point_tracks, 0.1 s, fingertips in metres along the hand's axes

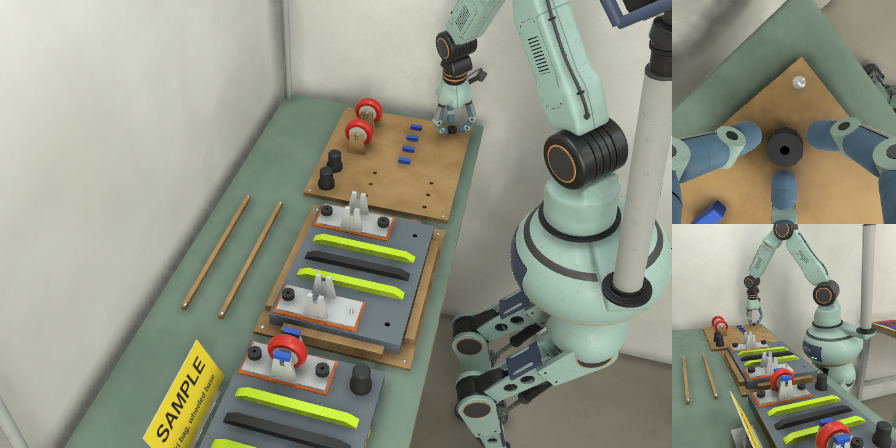R 303 -257 1827, 9 66 75, 6 74 -66, 34, tips 0 -25 146, 22 13 146, -21 12 147. Base. Camera 1074, 1 -73 -68
0: (453.2, 87.1, 1.737)
1: (449.6, 117.4, 1.845)
2: (453.3, 131.1, 1.809)
3 thumb: (0.000, -0.025, 0.146)
4 index: (0.022, 0.013, 0.146)
5 middle: (-0.021, 0.012, 0.147)
base: (0.000, 0.000, 0.000)

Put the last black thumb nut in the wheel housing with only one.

0: (452.9, 89.7, 1.742)
1: (449.3, 119.8, 1.850)
2: (453.0, 133.5, 1.813)
5 middle: (-0.022, 0.012, 0.147)
